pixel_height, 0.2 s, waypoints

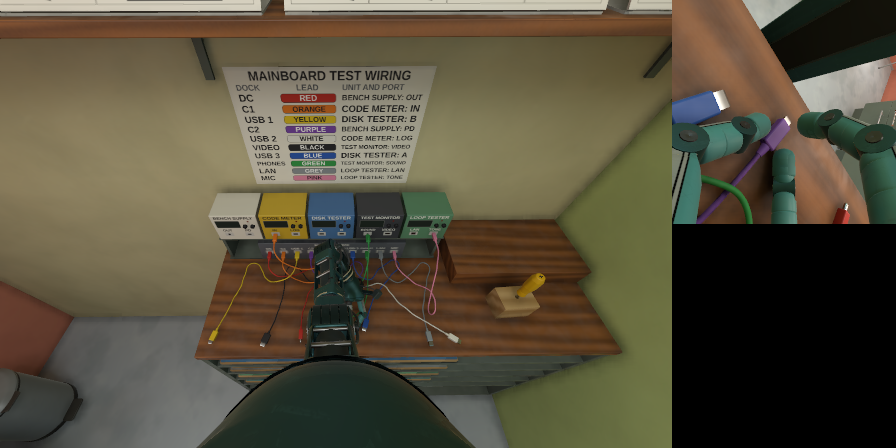R 35 801 260, -2 62 -79, -87 -39 -29, 25, tips 0 -21 152, 18 10 152, -18 11 153. Base. Head 0 50. Camera 822, 0 77 64, 100 0 0

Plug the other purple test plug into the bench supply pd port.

R347331021500500500501t500500500i500500500m500500500 B500500500 E500499
